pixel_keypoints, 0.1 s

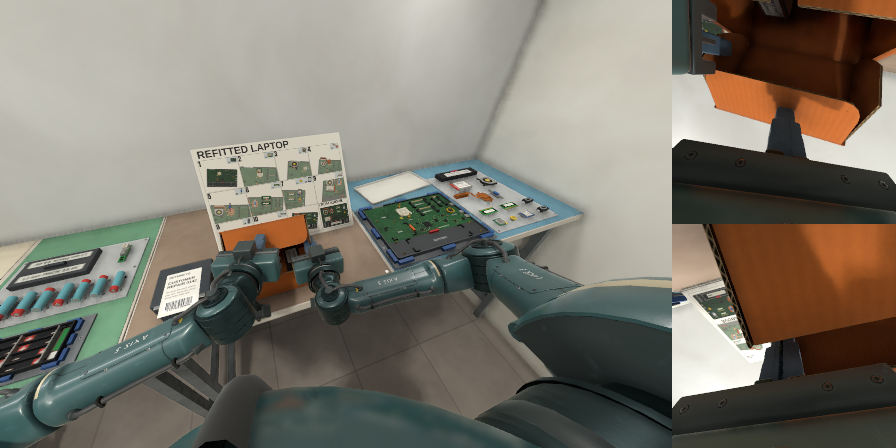R -73 46 594, -33 -51 80, -94 21 -26, 2. L -170 37 503, -8 -43 90, -100 6 -6, 0. Base. Head -20 40. Camera 521, 0 -77 -64

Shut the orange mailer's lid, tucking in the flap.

R484569499475524500470526504 L409573507418524506430523507 B500500500
